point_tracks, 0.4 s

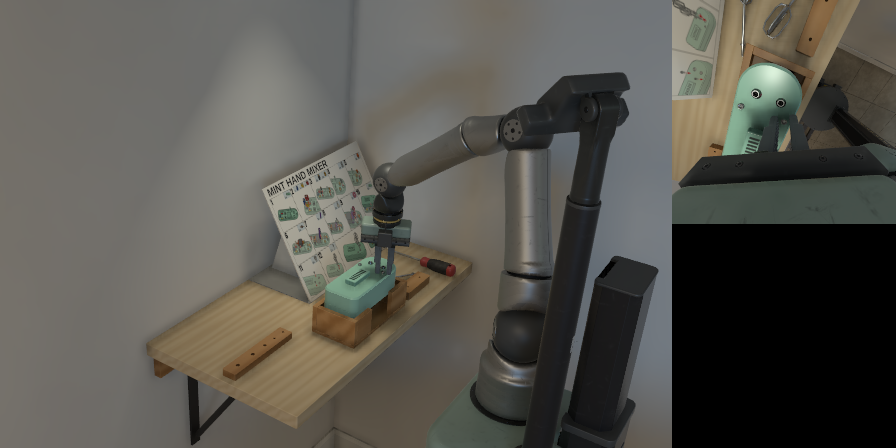R 110 102 1936, -4 89 45, 99 10 -10, 15. Base. Camera 1080, 4 -89 -44
0: (385.9, 220.8, 1.882)
1: (374.9, 266.2, 1.938)
2: (390.0, 267.7, 1.934)
base: (0.000, 0.000, 0.000)

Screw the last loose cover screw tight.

0: (386.0, 220.8, 1.882)
1: (378.4, 267.4, 1.934)
2: (386.6, 266.6, 1.939)
